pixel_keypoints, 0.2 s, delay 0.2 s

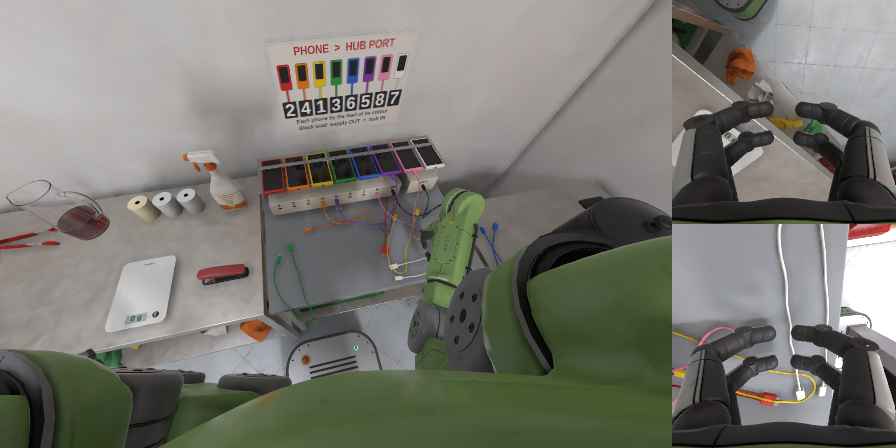R 323 93 765, 5 54 84, 11 83 -54, 14, tips 19 -15 131, 18 15 131, -18 15 131, -18 -15 130. L -572 369 515, 0 53 85, -55 71 -44, 21, tips 18 18 131, 18 -18 130, -18 -19 130, -18 19 131. Base. Camera 736, 0 -53 -85

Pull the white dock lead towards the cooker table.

R612513501593530505600548500t500500500i500500500m500501500r500499501 L191745500245748503260726497t500499499i500500500m500500500r500500500
